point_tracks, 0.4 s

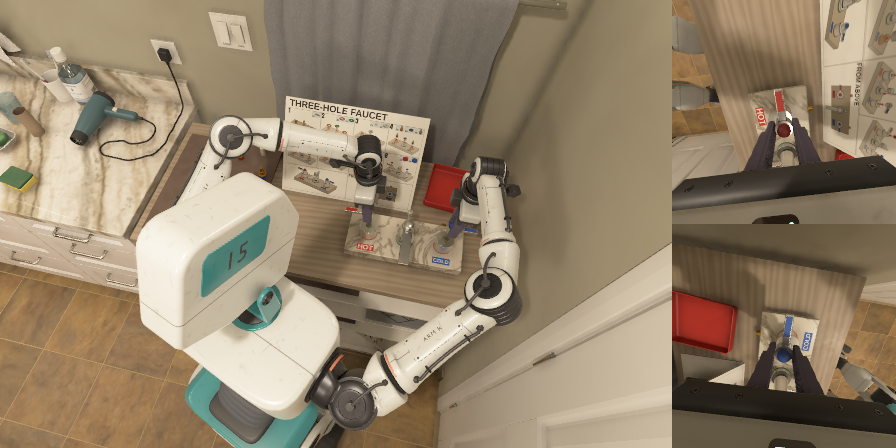R 322 10 1129, -4 49 87, -21 85 -48, 29. L 91 -31 1157, 7 51 86, 21 -85 49, 29. Base. Camera 1115, -1 -50 -86
0: (466.8, 203.6, 1.024)
1: (453.3, 219.1, 1.141)
2: (451.9, 234.5, 1.117)
10: (367.1, 186.6, 1.054)
11: (368.8, 204.6, 1.169)
12: (365.8, 219.2, 1.145)
base: (0.000, 0.000, 0.000)

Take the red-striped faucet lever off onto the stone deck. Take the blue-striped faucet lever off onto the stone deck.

0: (472.5, 201.9, 1.083)
1: (461.1, 221.6, 1.192)
2: (460.7, 227.6, 1.182)
10: (359.6, 183.2, 1.119)
11: (359.2, 201.6, 1.232)
12: (356.7, 212.6, 1.212)
